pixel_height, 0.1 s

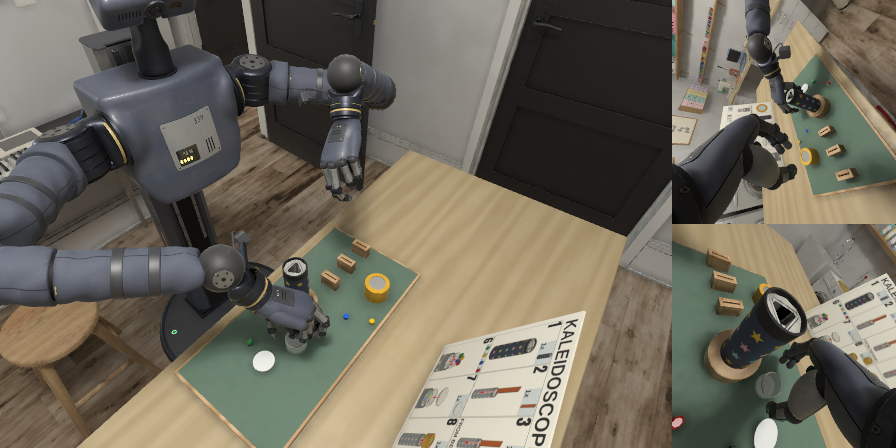R -72 669 382, 0 99 -10, 100 0 9, 61, tips 15 9 124, 24 85 126, 7 85 126, -10 40 66, -21 39 60. L 28 507 611, 33 93 -16, 44 0 90, 23, tips 15 -28 125, 23 -66 126, 7 -65 126, -10 -40 66, -21 -39 60. Camera 730, 1 70 71, 100 -1 0

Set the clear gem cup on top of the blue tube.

R295334046500500500501t500499501i500500500r500500500l500500500 L347189222t500501500i500500500m500500500r500500500l500500500
